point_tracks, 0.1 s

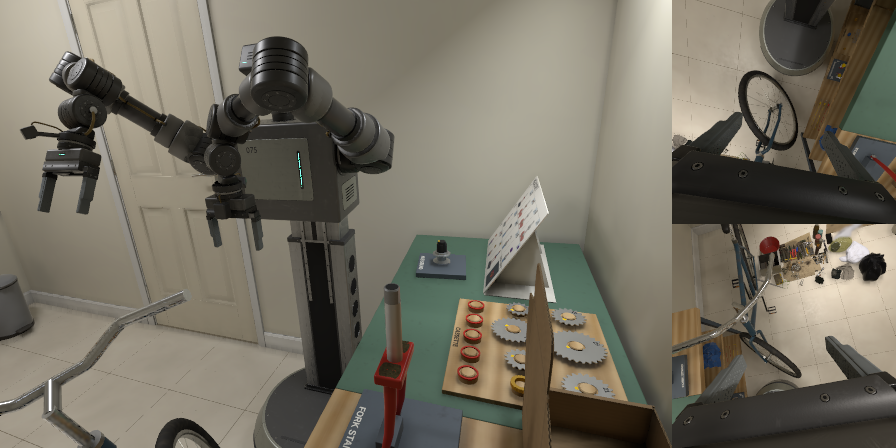R -570 -35 822, -10 98 -15, -93 -4 37, 110. L -240 47 964, 9 94 33, 93 4 -36, 110. Base. Camera 1390, -8 -94 -33
0: (73.7, 151.3, 0.840)
1: (83.8, 207.1, 0.798)
2: (42.0, 205.5, 0.846)
10: (228.3, 195.0, 0.925)
11: (259.7, 243.9, 0.941)
12: (215.2, 240.6, 0.988)
base: (0.000, 0.000, 0.000)

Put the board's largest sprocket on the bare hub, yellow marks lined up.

0: (73.1, 151.9, 0.837)
1: (83.2, 208.1, 0.796)
2: (41.3, 206.3, 0.844)
10: (228.4, 195.6, 0.922)
11: (259.9, 244.6, 0.939)
12: (215.2, 241.2, 0.986)
base: (-0.001, 0.000, 0.053)
